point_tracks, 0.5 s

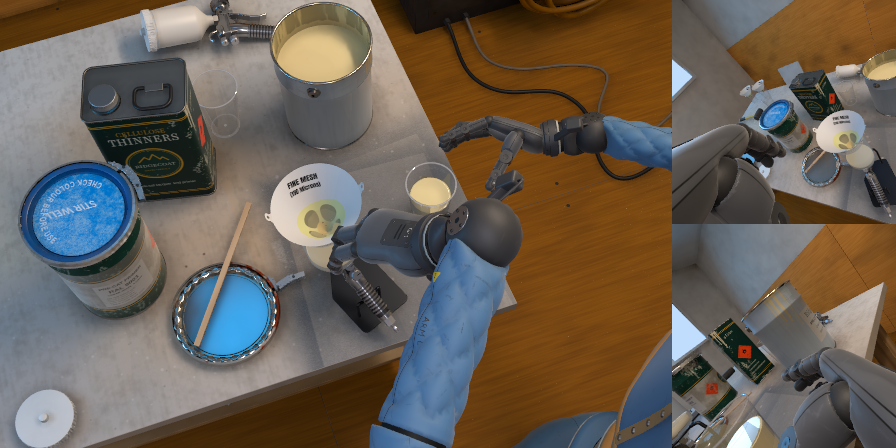R 233 -110 1594, -76 65 -4, -61 -69 39, 96, tips 17 -13 122, 29 106 123, 6 107 125, -18 107 121. L 70 46 1076, 7 46 89, 89 38 -26, 96, tips 17 13 122, 29 -106 123, 6 -107 125, -18 -107 121. Camera 1482, -6 -45 -89
0: (518.8, 116.5, 1.599)
1: (490.1, 182.8, 1.572)
2: (445.9, 139.2, 1.617)
3: (0.017, -0.013, 0.122)
4: (0.029, 0.106, 0.123)
5: (0.006, 0.107, 0.125)
6: (-0.018, 0.107, 0.121)
10: (392.9, 214.6, 0.970)
11: (438.8, 280.9, 1.061)
12: (350.1, 243.0, 1.091)
13: (0.017, 0.013, 0.122)
14: (0.029, -0.106, 0.123)
15: (0.006, -0.107, 0.125)
16: (-0.018, -0.107, 0.121)

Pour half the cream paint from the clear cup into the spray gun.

0: (510.7, 124.5, 1.597)
1: (481.9, 191.0, 1.570)
2: (437.8, 147.1, 1.615)
4: (0.029, 0.106, 0.124)
10: (393.0, 214.6, 0.970)
11: (438.8, 280.7, 1.061)
12: (350.2, 242.8, 1.091)
